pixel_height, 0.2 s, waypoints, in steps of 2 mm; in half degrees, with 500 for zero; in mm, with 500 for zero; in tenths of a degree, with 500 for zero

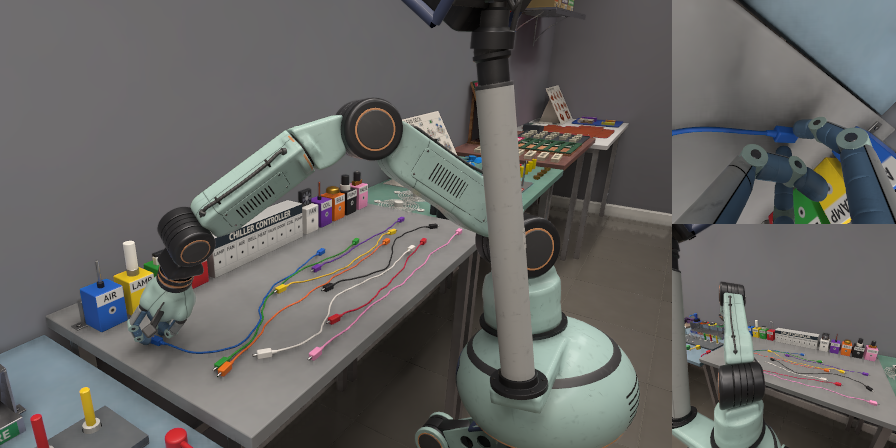R -332 521 803, -37 90 23, -76 -43 48, 29, tips 0 28 101, 17 9 145, -17 9 144. Base. Camera 1354, 0 34 94, 100 -1 0

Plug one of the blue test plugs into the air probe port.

R158337417500500501499t500500500i499500501m500501502 B500500500
